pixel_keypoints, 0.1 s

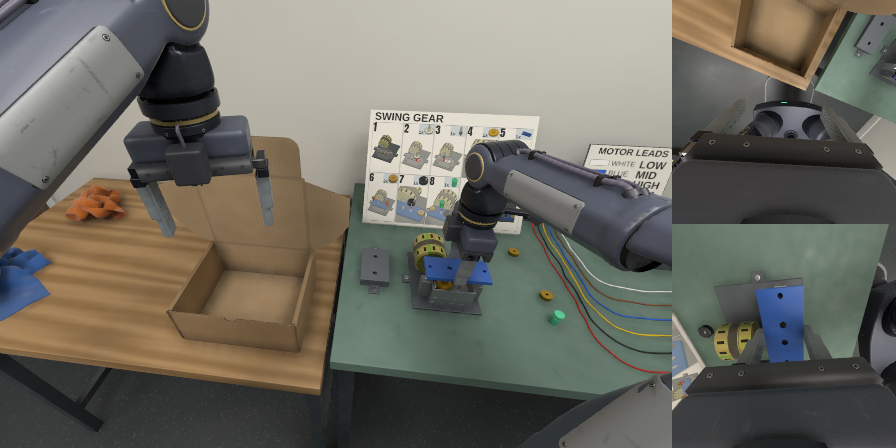R 238 84 586, 0 77 64, -12 63 -76, 55. L -147 -5 375, 0 77 64, 98 -11 14, 110. Base. Camera 535, 0 -77 -64

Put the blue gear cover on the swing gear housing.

R638493504616546497622582510 L353352501 B500500500
